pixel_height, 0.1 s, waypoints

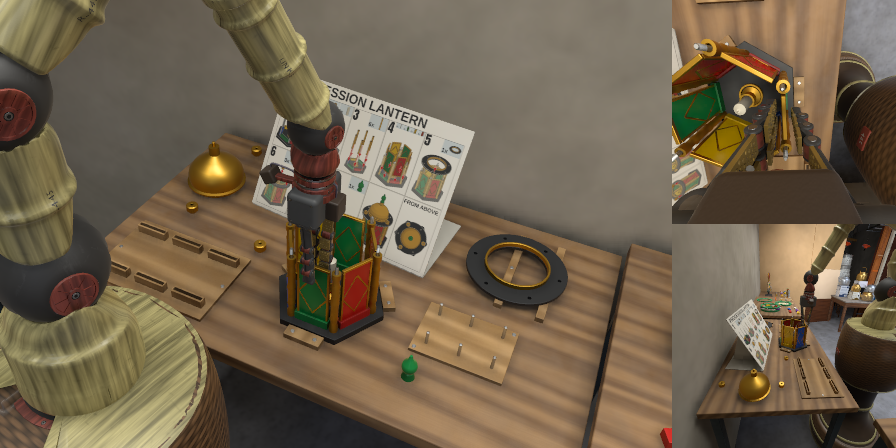R -6 781 804, 1 100 -1, -43 0 -90, 20. Base. Camera 929, 3 65 76, 100 -4 0

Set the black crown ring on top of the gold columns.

R312267148500500500500 B500500500
